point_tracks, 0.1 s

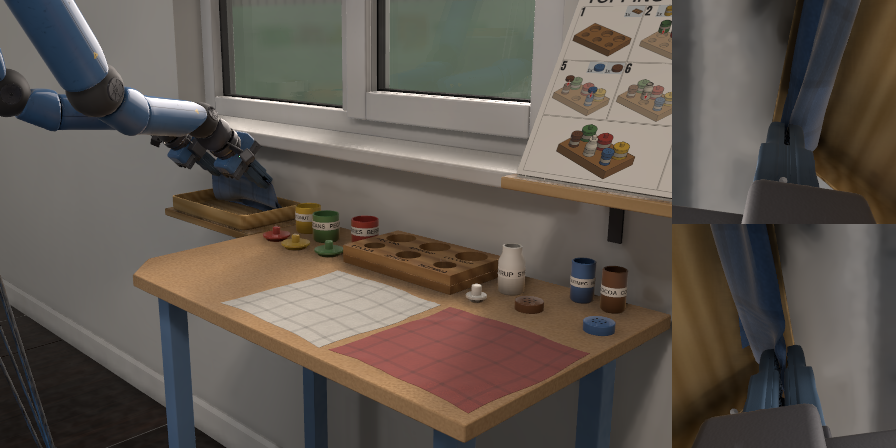R -166 -100 1818, 54 53 65, 49 -83 27, 8. L -295 -133 1952, 55 52 66, -48 84 -26, 2. Base. Camera 447, -1 -97 -25
0: (229.4, 148.1, 1.739)
1: (259.2, 184.2, 1.814)
2: (265.4, 174.4, 1.822)
10: (181.6, 139.7, 1.873)
11: (212.2, 172.2, 1.949)
12: (216.9, 165.0, 1.955)
base: (0.000, 0.000, 0.000)

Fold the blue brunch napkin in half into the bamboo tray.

0: (227.3, 150.5, 1.737)
1: (255.6, 188.5, 1.809)
2: (262.1, 179.2, 1.818)
10: (179.8, 141.5, 1.871)
11: (209.0, 176.0, 1.945)
12: (213.6, 169.5, 1.951)
